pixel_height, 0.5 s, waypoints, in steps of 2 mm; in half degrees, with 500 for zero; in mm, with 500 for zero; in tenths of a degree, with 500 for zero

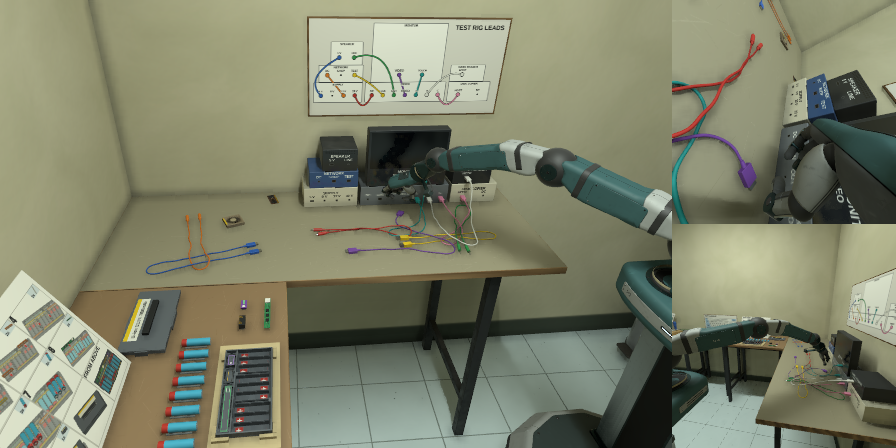R 233 758 1449, 11 91 39, -95 -3 32, 17, tips 17 24 106, 17 70 108, 6 43 74. Base. Camera 1633, 1 51 86, 100 -2 0

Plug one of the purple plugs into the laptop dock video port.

R399215408484519507499t500501500i500499500m500500499 B500500500
